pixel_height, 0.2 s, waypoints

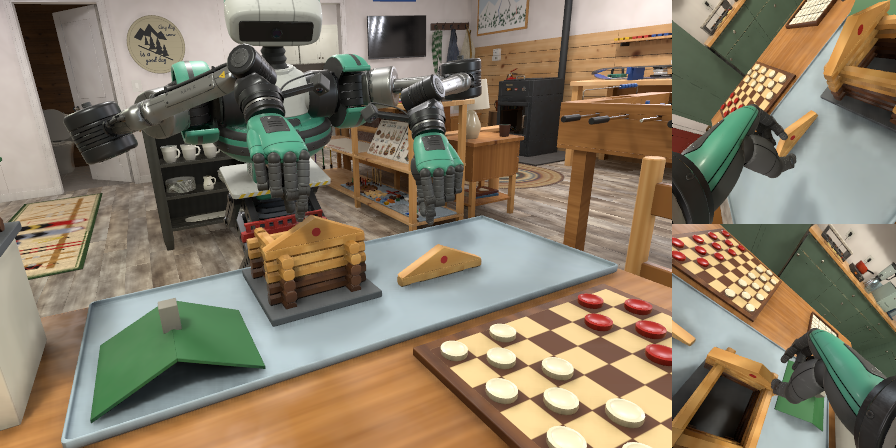R -70 175 604, 0 100 -3, 39 -2 -92, 17, tips 15 25 124, 15 70 125, 6 43 74, -10 40 66, -22 40 59. L 146 235 732, 0 100 0, -4 0 100, 14, tips 15 -27 124, 15 -68 126, 6 -44 74, -10 -40 66, -21 -39 59. Base. Camera 340, -2 32 95, 100 6 0

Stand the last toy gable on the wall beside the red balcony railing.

R256221158501500500501i500500500m500500500r500500500l500500499 L434224091499475499500t500501500i500500500m500500500r500500499l500500500 B500500500
